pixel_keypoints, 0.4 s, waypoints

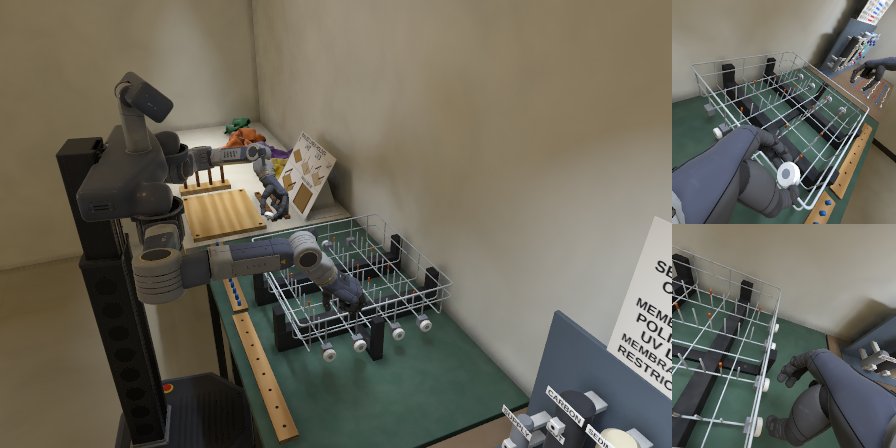R 11 210 1214, -14 76 63, 98 4 18, 46, tips 15 17 124, 24 77 126, 6 77 125, -10 40 66, -21 39 60. L -221 -34 1616, -28 90 -34, -95 -30 0, 28, tips 15 -25 124, 24 -67 125, 6 -67 125, -10 -42 56, -22 -42 51. Base. Camera 986, 0 -88 -48

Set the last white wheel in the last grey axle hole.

R511573500490622500517622501t500500500m500499501r500500500l500500500 L461429575450463557458470562t501485496i499508498m500508497r500501500l501501500 B500500500
